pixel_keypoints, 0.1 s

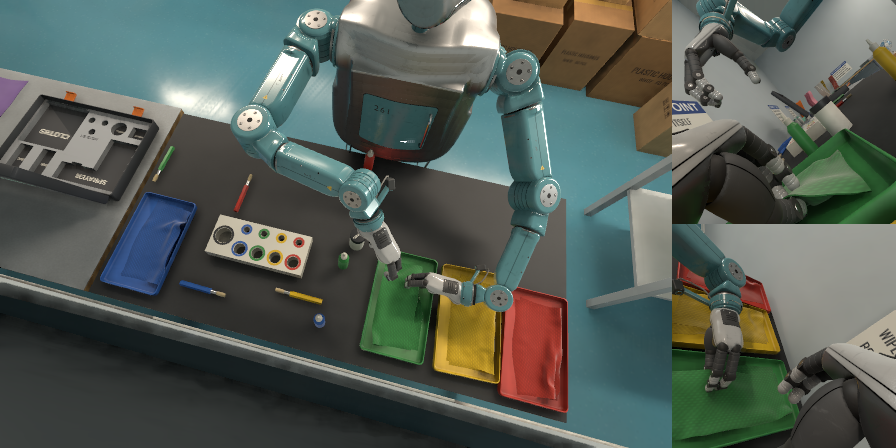R 111 82 850, -1 38 92, 51 80 -32, 65, tips 15 7 125, 21 87 125, 4 87 125. L 216 169 989, -61 16 78, 77 36 53, 7, tips 16 -35 124, 21 -58 125, 4 -54 125. Base. Camera 1003, 2 -38 -92

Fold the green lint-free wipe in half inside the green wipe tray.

R552524500534525501555572499t500500500i500500500m500500500 L611585501577588498573586503t499496500i500504500m500505500 B500500500
